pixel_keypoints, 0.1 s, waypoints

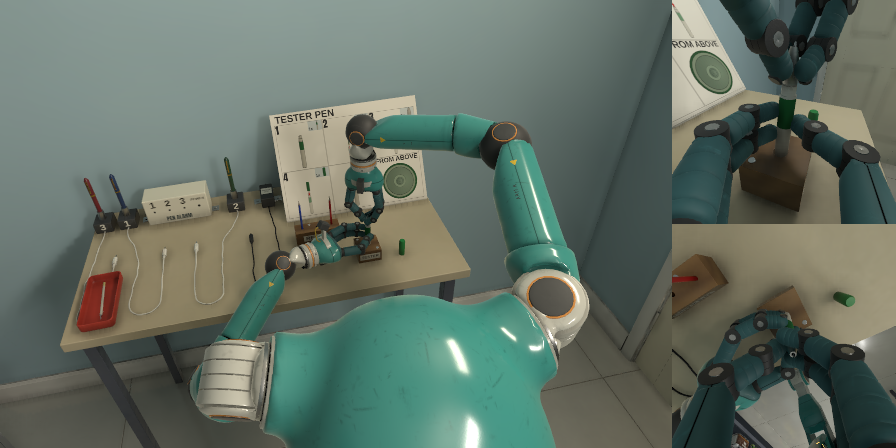R 72 -18 1199, 7 78 63, 97 11 -24, 0, tips 0 -6 145, 12 2 144, -12 7 146. L 74 26 1231, 87 -31 39, 49 52 -70, 8, tips 0 14 145, 12 -11 147, -12 -12 146. Base. Camera 863, -6 -78 -62

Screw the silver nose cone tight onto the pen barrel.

R528427502525485504532489499t500504498i500500500m500497499 L487537499530517502525511497t500485494i500512495m500510496 B500501500
